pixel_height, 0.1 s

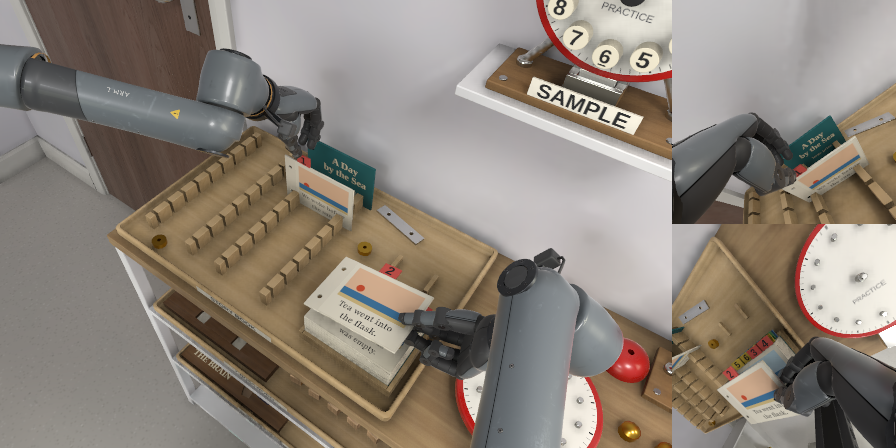R 114 607 355, -88 23 42, 23 97 -4, 0, tips 17 39 123, 24 53 125, 6 51 124, -13 42 56. L -44 571 675, 6 99 8, -58 10 -81, 12, tips 17 -33 124, 25 -61 125, 6 -61 125, -13 -40 67. Base. Camera 727, 2 75 66, 100 -2 0

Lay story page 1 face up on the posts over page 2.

R408325115501500500500t504530485i498481491m500486492r500500500 L301144156500500500499t500500500i500500500m500500500r500500500 B500500500
